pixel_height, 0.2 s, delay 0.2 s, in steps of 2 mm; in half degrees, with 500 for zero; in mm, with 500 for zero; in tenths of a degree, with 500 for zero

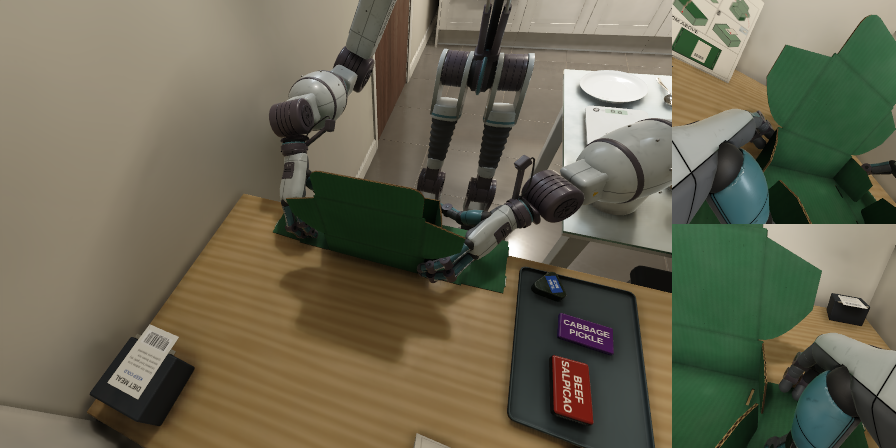R -127 633 502, 33 91 -24, -46 -7 -89, 59, tips 21 18 153, 30 98 155, 6 98 154. L 129 614 419, -85 40 35, 38 0 93, 119, tips 21 26 144, 30 -150 137, 6 -147 142. Base. Camera 1500, -10 79 60, 99 13 0

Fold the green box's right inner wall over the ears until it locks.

R319223425501501499501t499500501i500500500m499501501 L429235442500500500500t501491503i500507504m500505503 B500500500
